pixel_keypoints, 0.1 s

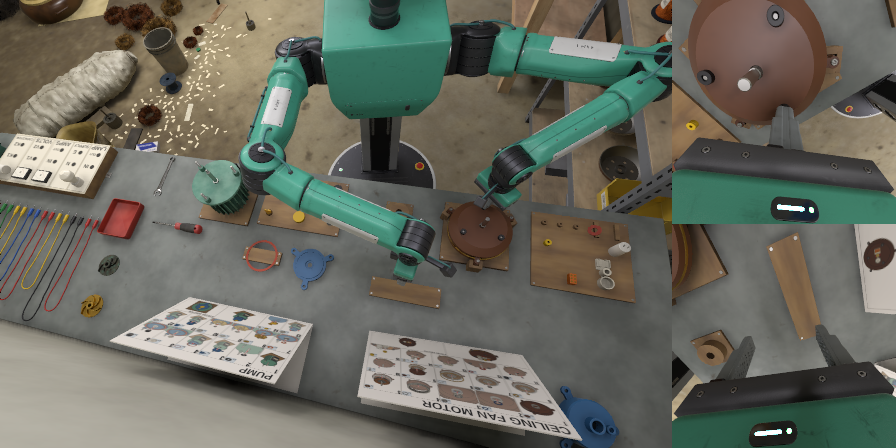R 189 114 883, 12 38 92, -38 87 -31, 80. L 440 -59 968, 11 38 92, -53 -76 38, 0. Base. Camera 1810, -12 -38 -92

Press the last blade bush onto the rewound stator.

R573542500 L661439506 B500500500
